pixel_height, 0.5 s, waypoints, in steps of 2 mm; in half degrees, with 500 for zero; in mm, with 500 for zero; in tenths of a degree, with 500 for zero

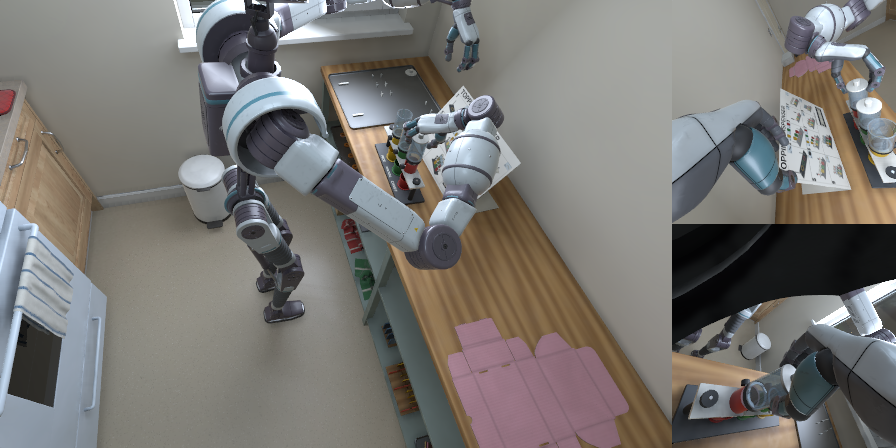R 352 910 976, -9 94 34, -96 -17 21, 51, tips 22 21 153, 29 91 155, 6 93 155. L 486 781 1258, 0 100 0, -55 0 84, 46, tips 22 -25 153, 30 -91 155, 6 -91 154. Base. Camera 2012, 6 83 56, 100 -7 0

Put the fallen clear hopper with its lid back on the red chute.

R418143546500500500486t501519496i499487498m500493499 L455061616501500498499t500500500i500499499 B500500500
